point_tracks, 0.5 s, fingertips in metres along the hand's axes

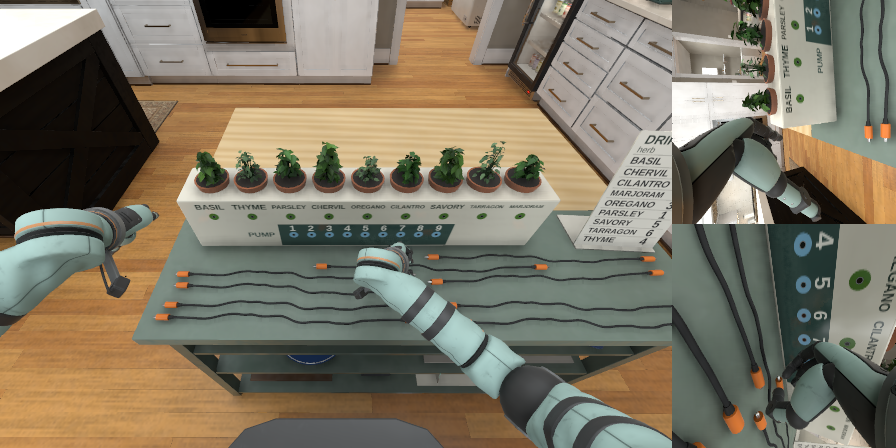R 180 104 694, 64 51 57, 3 -76 65, 8, tips 14 25 90, 15 54 92, 5 36 63. L -375 15 544, -58 29 76, -44 68 -59, 61, tips 13 11 103, 13 -89 104, 5 -36 63. Base. Head 0 45. Camera 1411, 0 -65 -76
0: (383.0, 243.0, 0.626)
1: (411.8, 272.2, 0.685)
2: (410.1, 262.0, 0.703)
3 thumb: (0.014, 0.025, 0.090)
4 index: (0.015, 0.054, 0.092)
5 middle: (0.005, 0.036, 0.063)
10: (136.5, 210.7, 0.452)
11: (113.3, 247.2, 0.520)
12: (150.2, 216.8, 0.568)
13 thumb: (0.013, 0.011, 0.103)
14 index: (0.013, -0.089, 0.104)
15 middle: (0.005, -0.036, 0.063)
base: (0.000, 0.000, 0.000)
head: (0.000, 0.778)

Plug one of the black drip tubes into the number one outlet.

0: (380.7, 247.5, 0.637)
1: (409.3, 275.6, 0.697)
2: (407.6, 265.5, 0.715)
4 index: (0.014, 0.054, 0.092)
10: (136.6, 210.7, 0.452)
11: (113.3, 247.1, 0.520)
12: (150.3, 216.8, 0.567)
13 thumb: (0.013, 0.010, 0.103)
